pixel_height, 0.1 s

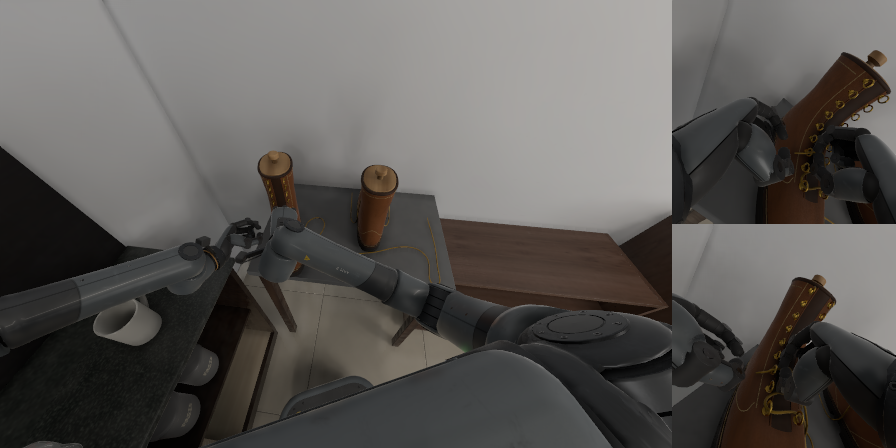R -161 518 439, -13 83 54, 3 -54 84, 0, tips 17 40 108, 24 49 109, 6 45 65, -13 42 58. L -221 527 416, 86 31 40, 46 -15 -87, 3, tips 18 -32 107, 25 -60 109, 6 -44 75, -13 -40 67. Base. Camera 631, 0 76 65, 100 0 0

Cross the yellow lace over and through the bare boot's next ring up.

Rt501504498i500496497m500499501r500500500 L263230104500502504497t500498499i500501500m500500500r500500500 B500500500
